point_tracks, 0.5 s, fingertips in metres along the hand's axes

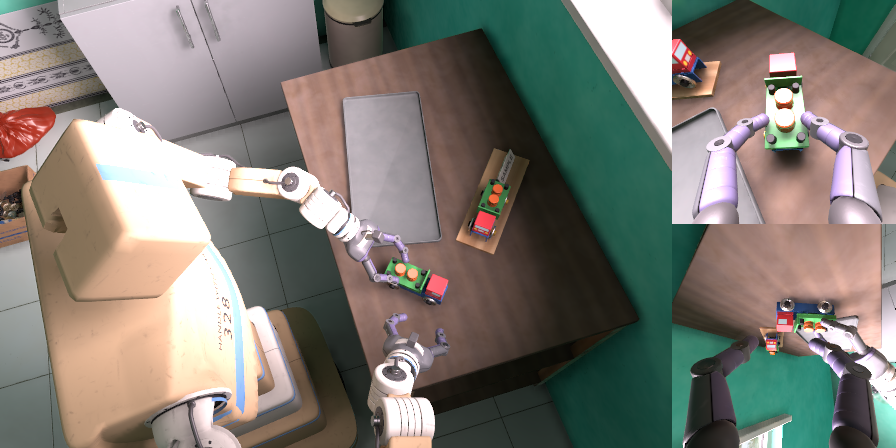R 167 202 1130, 34 -28 90, -91 -35 23, 60, tips 0 -39 147, 0 38 147. L 140 98 1269, 73 56 39, -45 83 -34, 36, tips 0 28 146, 0 -25 146. Base. Camera 1257, -6 -43 -90
0: (405.7, 354.9, 1.022)
1: (438.6, 333.3, 1.120)
2: (400.8, 317.4, 1.139)
3 thumb: (0.000, -0.039, 0.147)
4 index: (0.000, 0.038, 0.147)
10: (359.2, 237.2, 1.223)
11: (392.6, 277.8, 1.260)
12: (403.1, 256.2, 1.279)
13 thumb: (0.000, 0.028, 0.146)
14 index: (0.000, -0.025, 0.146)
base: (0.000, 0.000, 0.000)

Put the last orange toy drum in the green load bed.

0: (405.8, 354.9, 1.022)
1: (438.8, 333.4, 1.120)
2: (400.7, 317.4, 1.139)
10: (352.0, 228.4, 1.197)
11: (384.6, 273.6, 1.231)
12: (398.9, 244.8, 1.255)
13 thumb: (0.000, 0.038, 0.146)
14 index: (0.000, -0.038, 0.146)
